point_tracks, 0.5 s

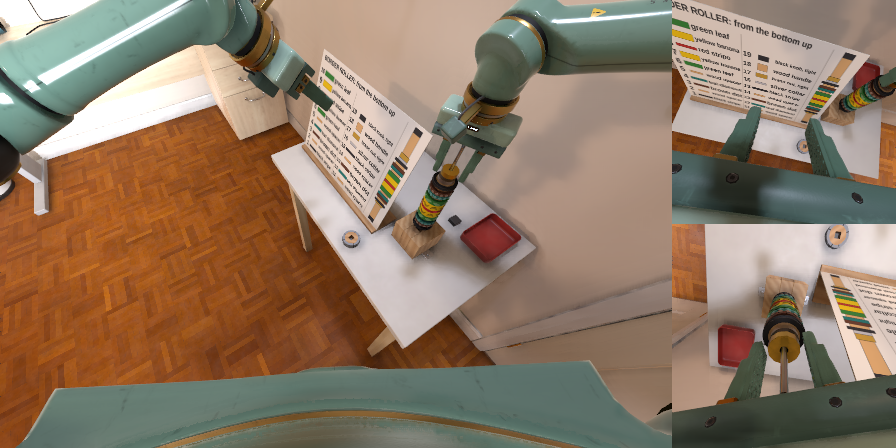R 217 -103 482, 0 53 85, -83 -47 29, 40. L -35 -228 450, 53 8 84, 57 70 -43, 48. Base. Camera 1330, 0 -53 -85
0: (481.3, 110.9, 0.380)
1: (465.9, 174.9, 0.473)
2: (435.3, 161.8, 0.491)
10: (262.5, 48.4, 0.349)
11: (325.8, 103.0, 0.435)
12: (304.8, 84.4, 0.465)
base: (0.000, 0.000, 0.000)

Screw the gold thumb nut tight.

0: (481.5, 110.7, 0.380)
1: (455.5, 167.8, 0.482)
2: (445.1, 168.3, 0.482)
10: (262.4, 48.4, 0.349)
11: (325.7, 103.0, 0.435)
12: (304.7, 84.4, 0.465)
